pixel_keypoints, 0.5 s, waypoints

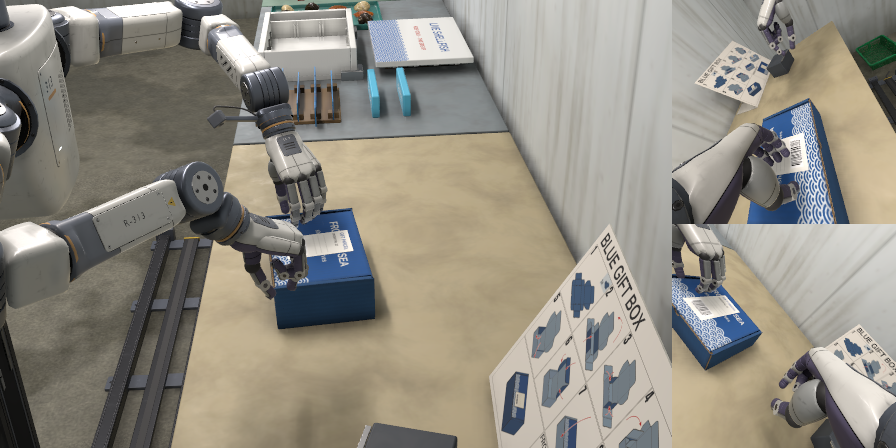R -79 88 1253, 12 85 51, 89 -32 32, 8, tips 15 31 125, 15 63 125, 6 44 74, -10 40 66, -21 39 60. L -79 -20 1550, 6 88 47, -47 -39 79, 36, tips 15 -21 124, 21 -73 125, 4 -73 126, -12 -73 121, -27 -76 109. Base. Camera 843, -4 -88 -48

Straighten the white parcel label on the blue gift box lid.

R431483501436594501452587500t501500500i500500500m500500500r500500500l500500500 L429319575424405566451412577t500500500i500500500m500501499r500500500l500500500 B500500500
